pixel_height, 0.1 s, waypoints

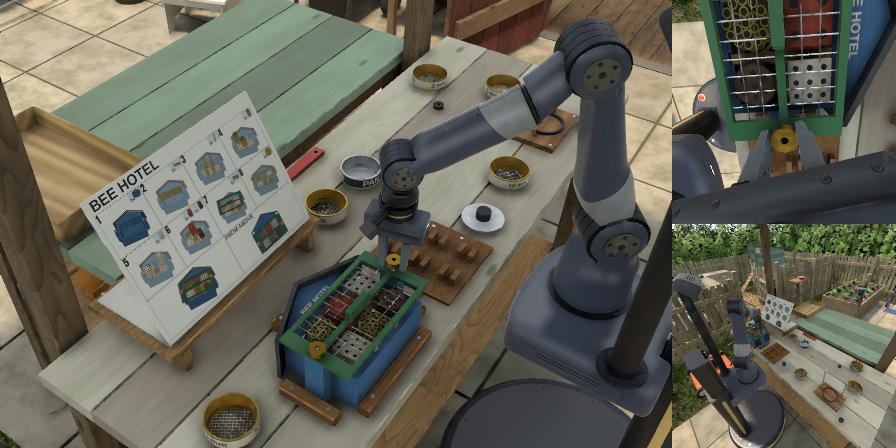R 107 992 985, -1 100 -1, -93 0 37, 29. Base. Camera 1139, 0 67 74, 100 0 0

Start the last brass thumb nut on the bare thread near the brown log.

R392262141502500499494 B500499500
